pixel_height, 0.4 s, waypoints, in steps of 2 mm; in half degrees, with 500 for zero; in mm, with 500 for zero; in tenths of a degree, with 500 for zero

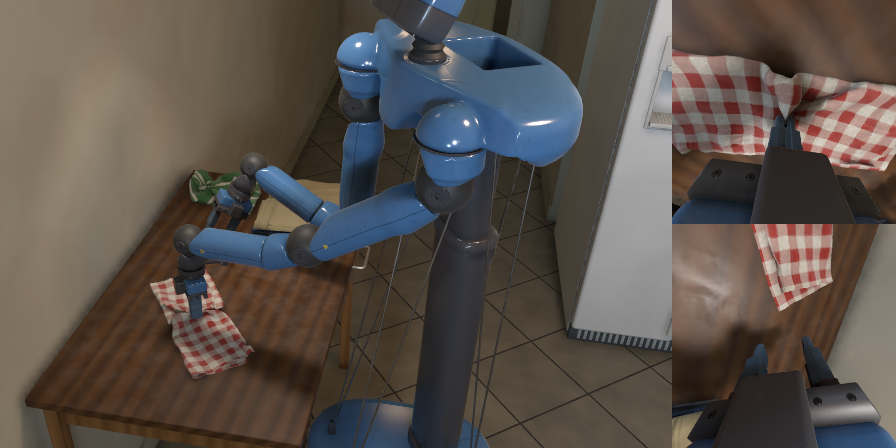R -304 1143 1732, -47 87 -18, -81 -50 -30, 50. L -326 1211 1459, 0 100 0, -40 0 92, 2. Base. Camera 2041, 1 54 84, 100 -3 0

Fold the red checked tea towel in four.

L195315409501501501502 B500500500
